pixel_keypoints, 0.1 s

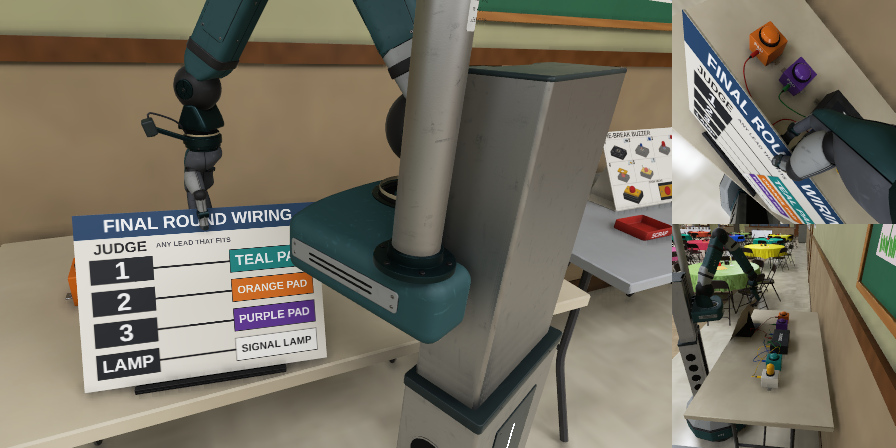R -237 1 771, 22 96 -16, -36 24 90, 0, tips 16 44 122, 24 58 122, 2 54 118. Base. Camera 583, 4 -91 -41

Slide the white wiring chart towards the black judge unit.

R375404518388493519387497518t505528484i496485493m504489493
